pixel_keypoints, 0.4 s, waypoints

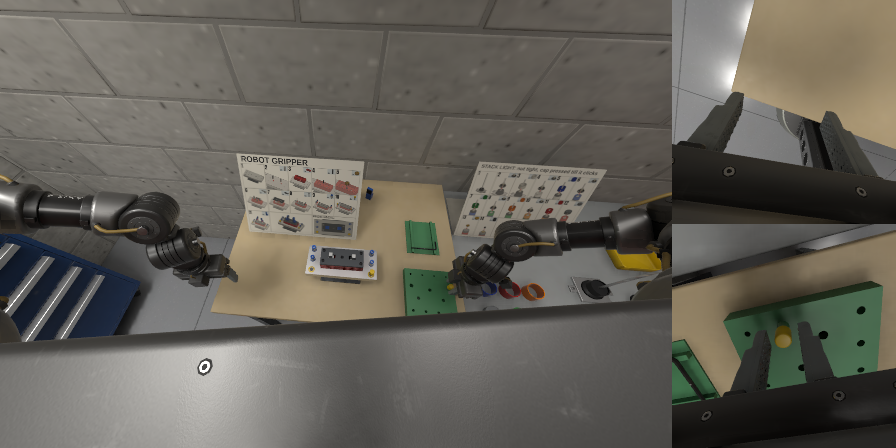R 375 201 737, 0 51 86, -9 86 -51, 28. L -334 157 654, 0 51 86, 100 -6 3, 76. Base. Camera 794, 0 -51 -86

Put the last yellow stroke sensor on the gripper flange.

R633574499614587489614596509 L362558500 B500500500
